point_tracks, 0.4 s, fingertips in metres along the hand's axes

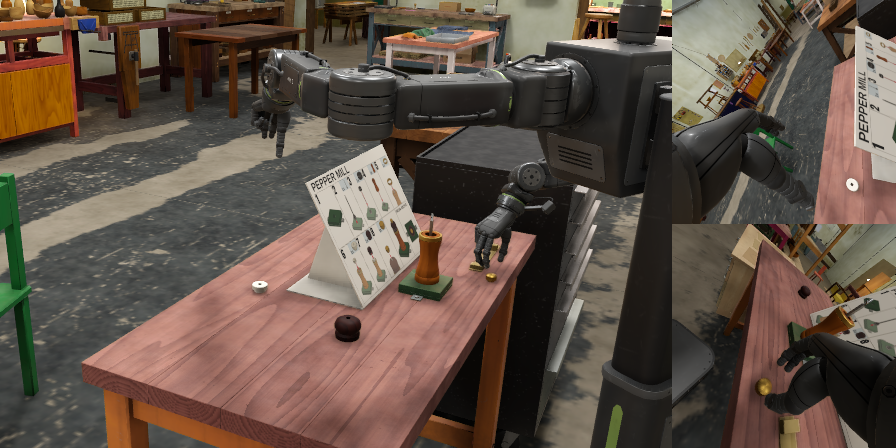R 355 82 1681, -4 94 34, -81 17 -56, 39, tips 12 13 104, 20 65 106, 5 65 105, -8 34 55, -18 33 50. L -122 -159 1454, -14 88 45, 29 47 -84, 81, tips 13 11 103, 20 -89 104, 5 -90 105, -8 -34 55, -18 -33 50. Base. Camera 690, 4 -94 -34
0: (497.7, 208.9, 1.640)
1: (500.7, 256.4, 1.698)
2: (482.6, 261.7, 1.664)
3 thumb: (0.012, 0.013, 0.104)
4 index: (0.020, 0.065, 0.106)
5 middle: (0.005, 0.065, 0.105)
6 ring: (-0.008, 0.034, 0.055)
7 little: (-0.018, 0.033, 0.050)
10: (279.4, 82.6, 1.400)
11: (278.4, 151.9, 1.412)
12: (267.2, 132.5, 1.496)
13 thumb: (0.013, 0.011, 0.103)
14 index: (0.020, -0.089, 0.104)
15 middle: (0.005, -0.090, 0.105)
16 ring: (-0.008, -0.034, 0.055)
17 little: (-0.018, -0.033, 0.050)
base: (0.000, 0.000, 0.000)

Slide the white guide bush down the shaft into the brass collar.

0: (497.8, 209.0, 1.640)
1: (500.7, 256.5, 1.698)
2: (482.7, 261.7, 1.664)
3 thumb: (0.012, 0.014, 0.104)
4 index: (0.021, 0.065, 0.105)
6 ring: (-0.008, 0.034, 0.056)
10: (272.5, 110.5, 1.439)
11: (276.7, 177.6, 1.447)
12: (264.2, 159.6, 1.533)
13 thumb: (0.013, 0.010, 0.103)
15 middle: (0.006, -0.090, 0.105)
17 little: (-0.018, -0.033, 0.051)
